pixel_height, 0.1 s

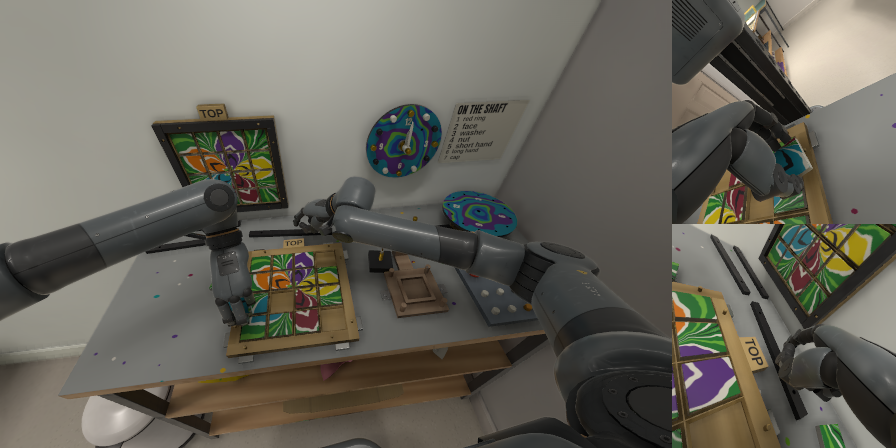R -61 508 495, -8 99 7, -73 -11 68, 0, tips 35 77 94, 30 110 121, 6 40 64, -13 37 59. L -205 484 260, -1 100 -1, -36 1 93, 44, tips 17 -13 124, 26 -74 125, 6 -74 125, -13 -41 60. Base. Camera 547, 0 69 72, 100 0 0

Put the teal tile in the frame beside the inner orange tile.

R319235046492500490500t500500501i500501500m500499500r500500500 L261296061501484499486t501488499i499507499m500505499r500500499
